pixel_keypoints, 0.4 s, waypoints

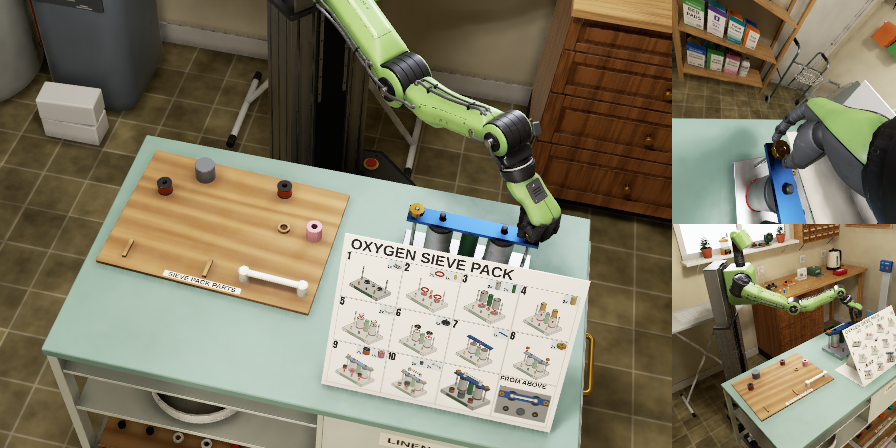R 374 18 1747, -4 63 78, 63 62 -46, 4, tips 0 33 124, 30 60 125, 7 44 70, -10 42 62. Base. Camera 1500, 4 -63 -78

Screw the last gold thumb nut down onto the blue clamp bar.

R708451500691509499698517501t513507499i492493497m500500499r500500500 B500500500
